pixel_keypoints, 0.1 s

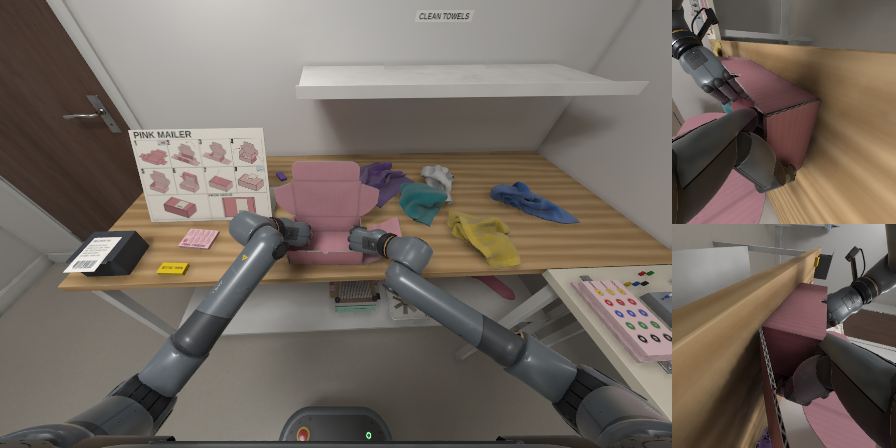R 76 35 706, 3 -26 96, -100 -2 2, 0, tips 16 40 123, 24 52 125, 6 45 64, -14 43 57. L -127 28 711, -17 -12 98, -96 -21 -19, 21, tips 16 -29 122, 26 -71 124, 6 -62 123, -13 -42 61. Base. Head 0 46. Camera 563, 0 -70 -72

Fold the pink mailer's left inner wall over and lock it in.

R526540514528517511519518511t506537479i497465476m500500500r500500500 L453521497454511504462512495t502481494i499512497m500508497r500500499 E499500
